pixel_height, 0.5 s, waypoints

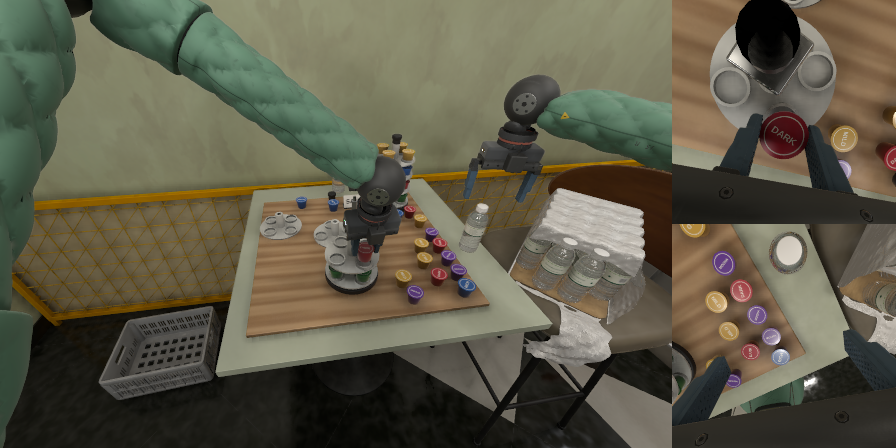R 376 323 558, 0 100 0, 99 0 -14, 110. L 68 423 478, -5 97 24, 98 0 20, 42. Base. Camera 566, 0 59 81, 100 0 0

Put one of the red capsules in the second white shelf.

R492194242500500500500 L364253123500498500496 B500500500
